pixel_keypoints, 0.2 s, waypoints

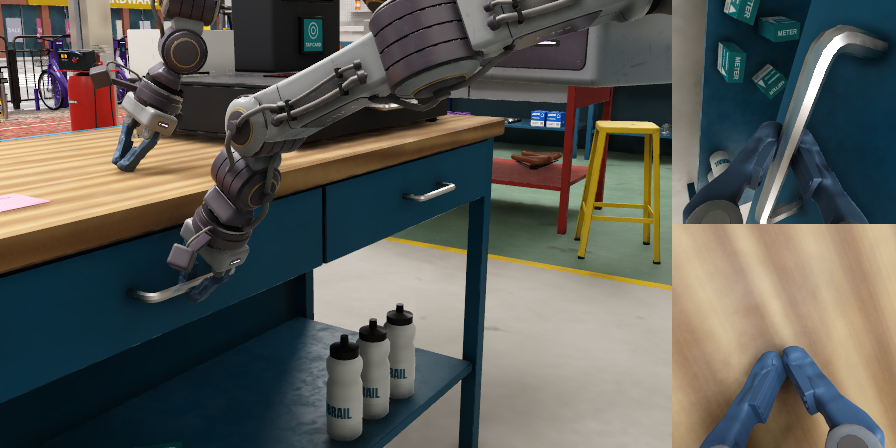R -300 -90 1036, -50 85 17, -66 -50 56, 0. L -177 79 907, -43 75 50, -70 -63 34, 2. Base. Camera 1065, 0 -97 -25

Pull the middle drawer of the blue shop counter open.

R328298501293414501286404501 L415488476373591477382605479 B500500500
